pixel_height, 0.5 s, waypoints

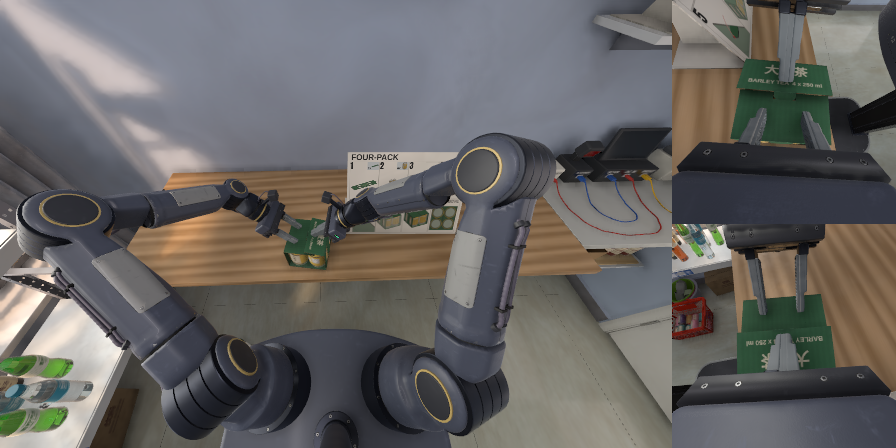R -66 596 413, -70 71 8, 11 -1 99, 0. L -133 606 420, 70 71 -9, -12 0 -99, 47. Base. Head 0 53. Camera 718, 0 80 60, 100 0 0

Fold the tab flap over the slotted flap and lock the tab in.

R314234112 L295232111500500500501 B500500500
